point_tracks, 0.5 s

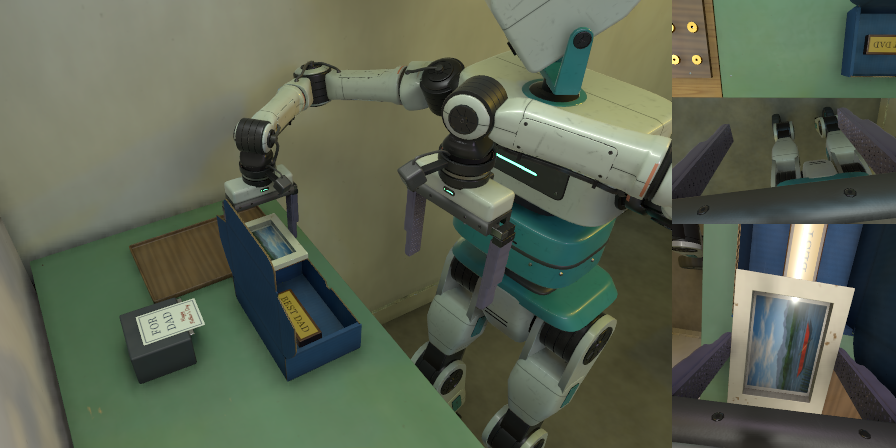R -151 38 1212, 0 78 63, -86 33 -40, 120. L 160 68 817, 0 78 63, -63 -49 61, 128. Base. Camera 895, 0 -78 -63
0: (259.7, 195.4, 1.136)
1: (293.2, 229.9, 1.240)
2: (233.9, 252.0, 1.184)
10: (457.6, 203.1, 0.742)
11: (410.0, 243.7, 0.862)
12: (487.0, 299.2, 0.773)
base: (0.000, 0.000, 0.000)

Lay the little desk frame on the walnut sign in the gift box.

0: (289.3, 230.0, 1.058)
1: (320.7, 264.9, 1.159)
2: (262.7, 288.2, 1.107)
10: (457.6, 203.1, 0.742)
11: (409.9, 243.5, 0.862)
12: (486.8, 299.1, 0.773)
